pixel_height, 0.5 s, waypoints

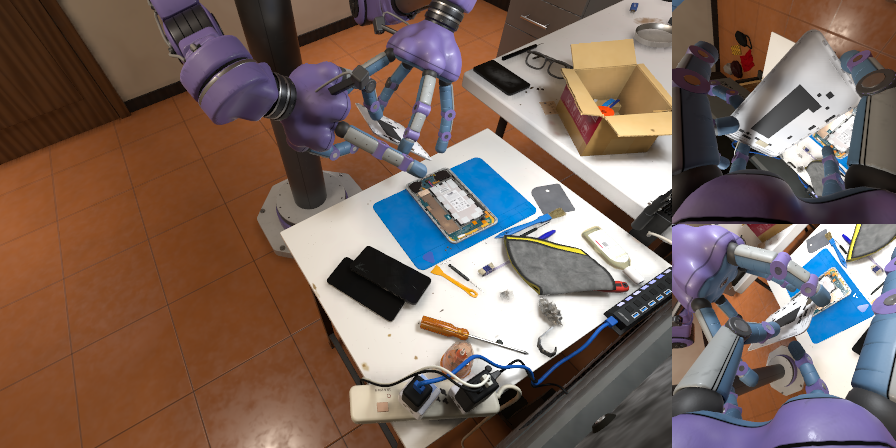R 10 424 520, 64 65 42, -53 76 -37, 25, tips 0 -21 179, 146 0 158, 0 23 179, -146 0 158. L 55 468 568, -47 80 -38, -16 35 92, 188, tips 0 104 179, 116 0 177, 0 -103 180, -116 0 177. Camera 689, -8 80 59, 99 10 0

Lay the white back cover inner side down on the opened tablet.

R371126256500500500480t500510500i500500500m500488499r500500500 L389124221500500500485t500490502i500500500m500516504r500500500
